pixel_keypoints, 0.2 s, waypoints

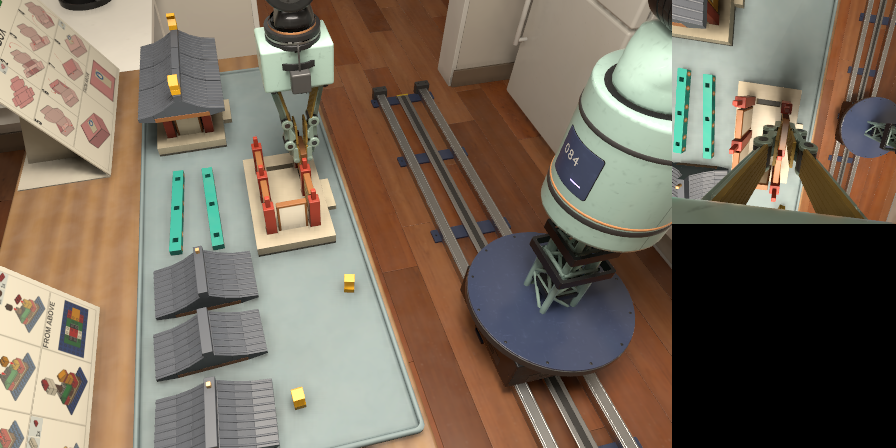R -68 -149 992, 1 64 76, 97 -18 15, 11. Camera 771, 0 -65 -76

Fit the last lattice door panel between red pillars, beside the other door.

R461314503459391504469388502
